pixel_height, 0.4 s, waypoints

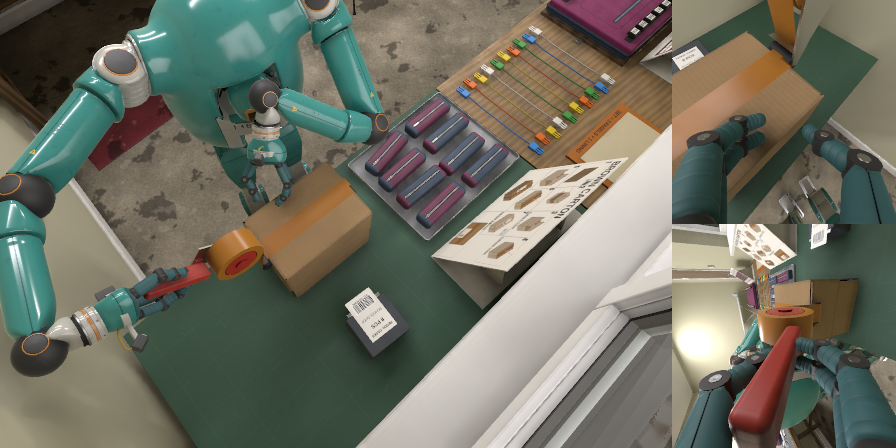R -311 742 196, 66 44 61, -34 90 -28, 18, tips 0 -16 144, 12 20 146, -12 19 147. L -184 880 432, -7 75 -65, -99 2 13, 40, tips 0 29 145, 12 -28 146, -12 -29 146. Base. Camera 1096, -2 93 38, 100 2 0

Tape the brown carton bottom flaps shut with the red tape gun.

R185280330511499487487t500522488i500474489m500475489 L269198204502499502504t500500500i500500500m500493503 B500500500
